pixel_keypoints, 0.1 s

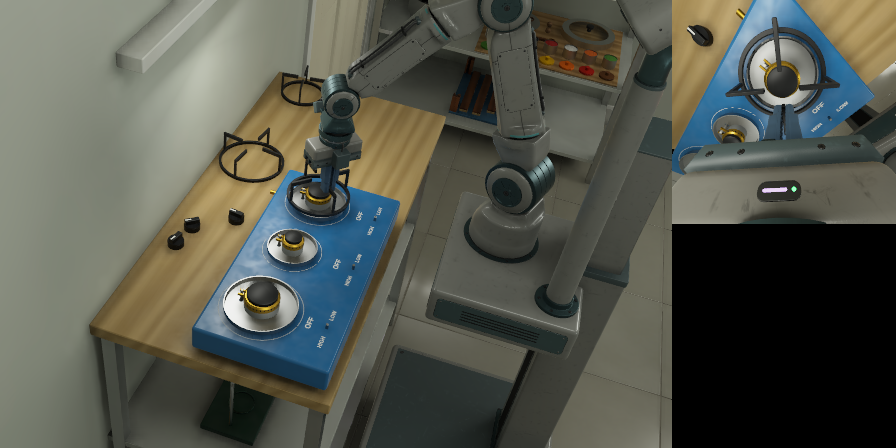R -17 -82 1750, -11 74 66, 88 -23 41, 4. Base. Camera 1246, 11 -74 -66

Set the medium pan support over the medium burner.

R498374502487444502495441500 B500500500
